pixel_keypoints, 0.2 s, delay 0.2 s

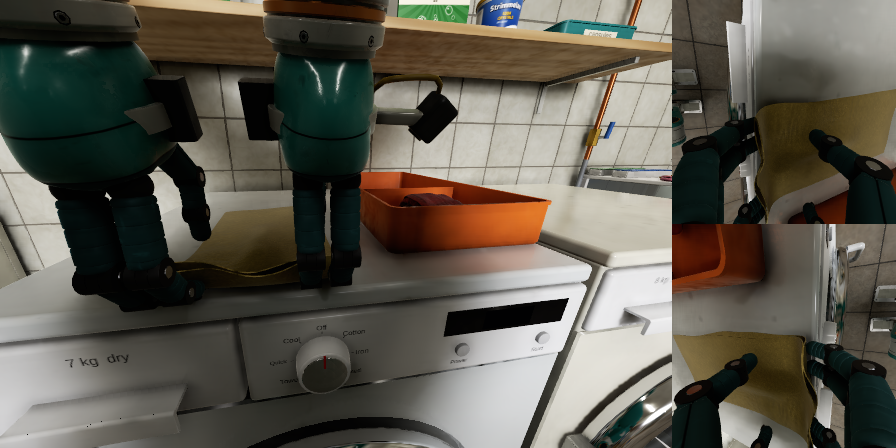R -15 18 215, -6 75 66, 14 66 -74, 53, tips 0 -38 146, 12 32 147, -12 32 147. L -129 27 195, -6 76 65, -16 -65 74, 51, tips 0 36 145, 12 -32 147, -12 -31 146. Base. Head -10 18. Camera 120, 0 -95 -31

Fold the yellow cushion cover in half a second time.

R487327462481504454487573499t500508500i500492500m500492500 L257321450358520449335598498t500492500i500508500m500508500 B500500500
